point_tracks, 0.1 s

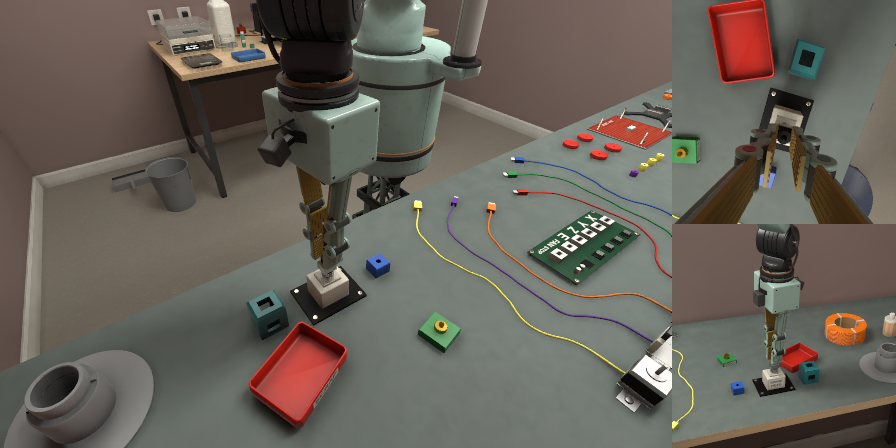R -15 39 535, 2 76 65, -66 -48 58, 18. Camera 487, -1 -77 -64
0: (322.1, 183.8, 0.457)
1: (333.2, 254.0, 0.524)
2: (317.6, 241.6, 0.546)

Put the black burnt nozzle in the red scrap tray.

0: (322.5, 181.9, 0.456)
1: (333.2, 249.5, 0.527)
2: (317.3, 243.3, 0.539)
